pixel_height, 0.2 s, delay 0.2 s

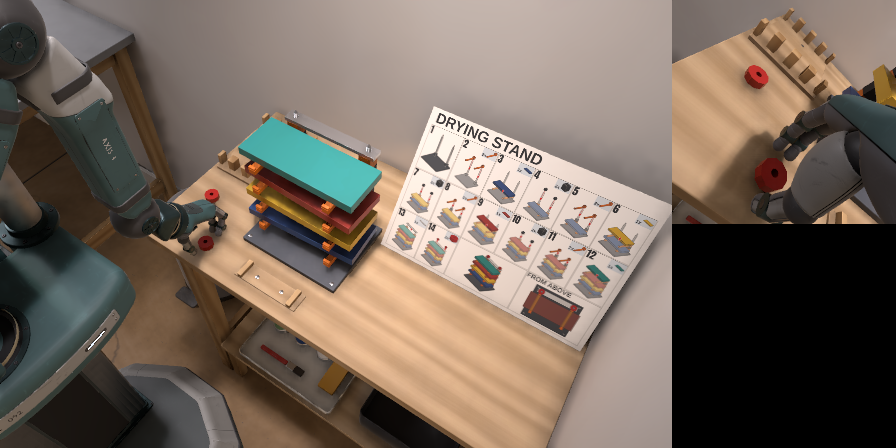R -265 850 617, 0 100 0, 58 0 82, 48, tips 15 16 124, 24 78 126, 7 78 126. Base. Camera 874, 0 79 61, 100 -1 0

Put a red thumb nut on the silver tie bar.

R204240017500500500500t500500500i500500500m500500500 B500500500
